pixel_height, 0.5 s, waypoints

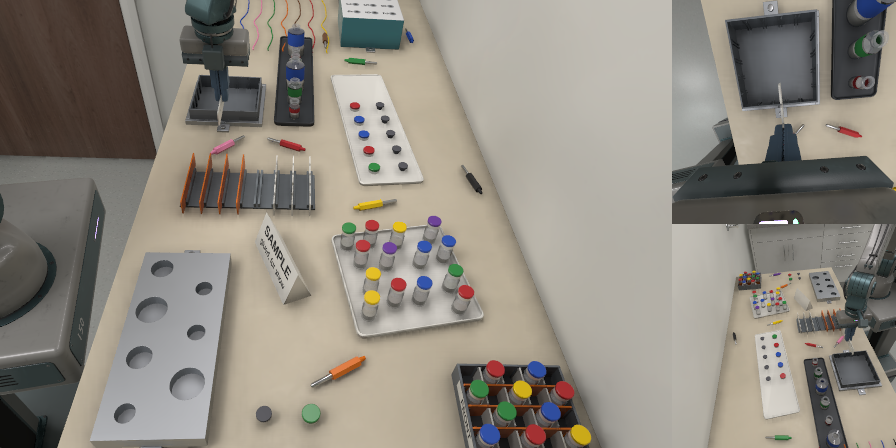R -180 499 804, -1 100 7, 100 1 4, 1. Camera 587, 5 72 69, 100 -7 0

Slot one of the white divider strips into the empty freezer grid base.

R205070077504501500499
